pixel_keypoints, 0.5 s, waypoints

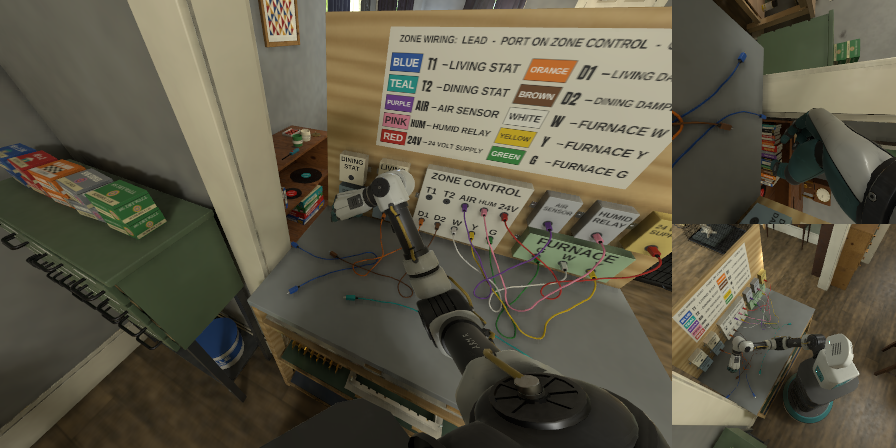R 20 -19 730, -19 21 96, -95 21 -24, 17, tips 15 24 124, 15 70 125, 7 43 74, -10 41 66, -22 39 60. Base. Head -25 39. Camera 1474, 1 -76 -65

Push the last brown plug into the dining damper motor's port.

R536523536517528521508539497t500500500i500500500m500500500r500500500l500500500 B500500500
